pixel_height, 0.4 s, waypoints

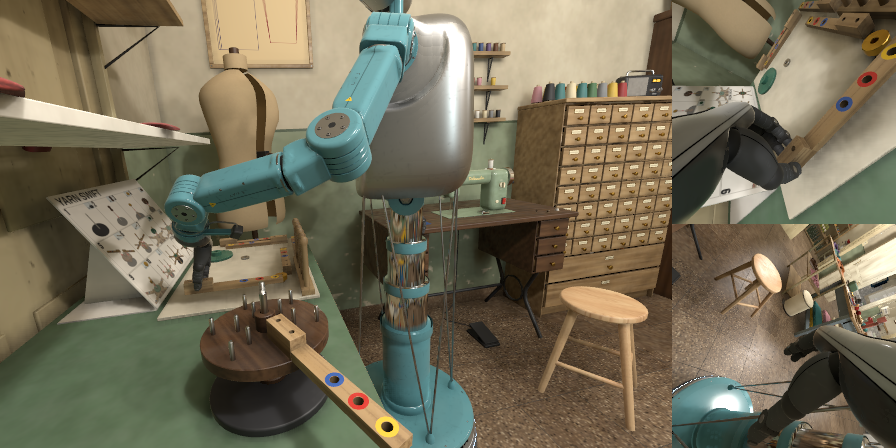R 262 329 1196, -9 96 -27, 98 4 -19, 96, tips 15 -12 123, 21 106 124, 4 106 125. L -315 270 639, -20 98 -6, 29 0 -96, 17, tips 16 -31 123, 24 -63 125, 6 -63 125. Base. Camera 329, -1 24 97, 100 5 0

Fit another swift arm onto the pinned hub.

Rt500500500 L176272107501446501486t502481493i499509497m500510496 B500500500
